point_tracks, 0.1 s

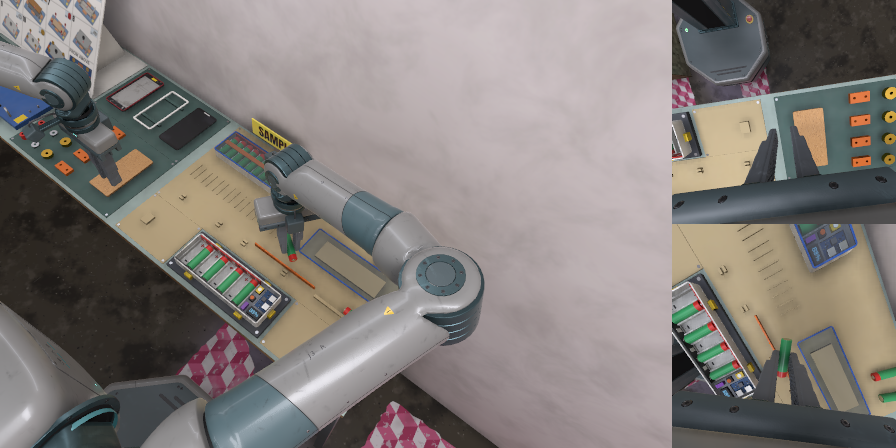R -100 45 998, -9 53 84, 95 -21 23, 17. L -503 -108 1030, -9 53 84, -79 -55 26, 22. Base. Camera 949, 9 -53 -84
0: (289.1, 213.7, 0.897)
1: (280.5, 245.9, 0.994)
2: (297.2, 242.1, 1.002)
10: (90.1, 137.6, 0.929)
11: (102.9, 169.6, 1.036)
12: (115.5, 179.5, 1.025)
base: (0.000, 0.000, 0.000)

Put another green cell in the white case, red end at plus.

0: (275.3, 220.8, 0.886)
1: (271.1, 255.2, 0.980)
2: (281.4, 246.5, 0.993)
10: (90.0, 137.6, 0.929)
11: (102.9, 169.6, 1.035)
12: (115.5, 179.5, 1.025)
